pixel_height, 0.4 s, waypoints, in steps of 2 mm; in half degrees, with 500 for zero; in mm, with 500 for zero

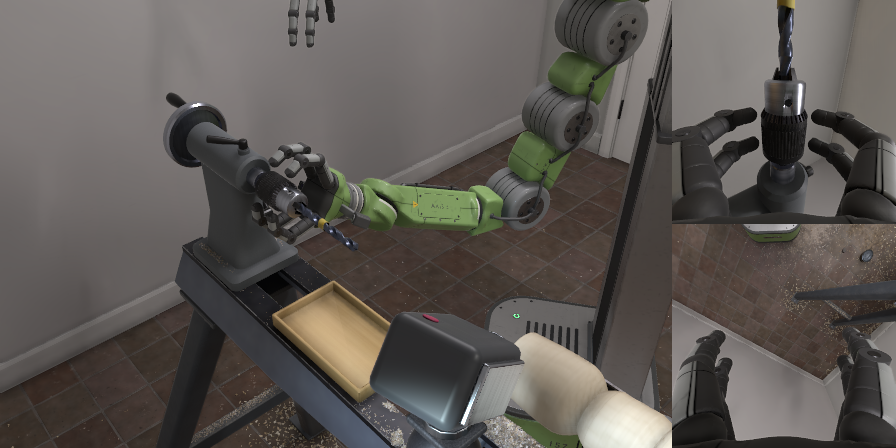R -71 497 1421, 0 100 0, -29 0 -96, 126, tips 18 -74 147, 18 74 147, -18 74 147, -18 -74 147. L -115 518 820, -62 -52 -59, 41 -85 33, 55, tips 18 35 135, 18 -36 135, -18 -36 136, -18 36 135. Camera 1649, -3 58 82, 100 4 0

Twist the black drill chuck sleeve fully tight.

R312027576500500500500 L269192563531499462501t500500500i500501500m500500500r500500500
